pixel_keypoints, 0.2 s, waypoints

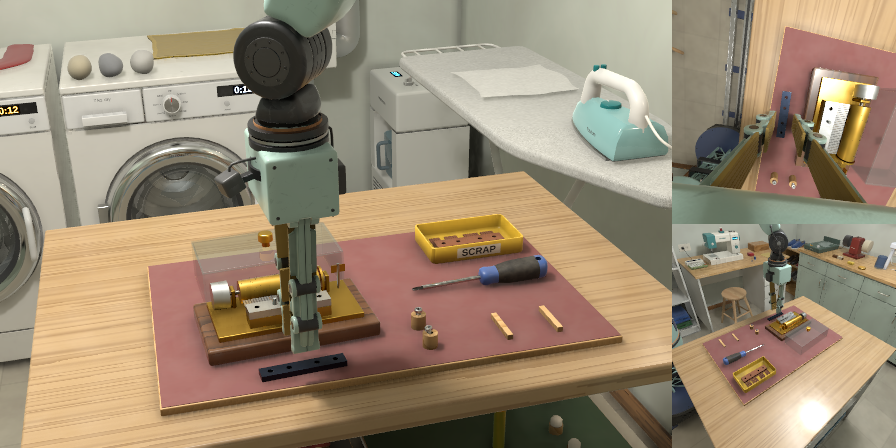R -44 123 1126, 3 91 42, -29 -39 87, 34. Camera 652, -3 -91 -41

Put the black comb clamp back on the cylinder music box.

R459535507470682506460650506
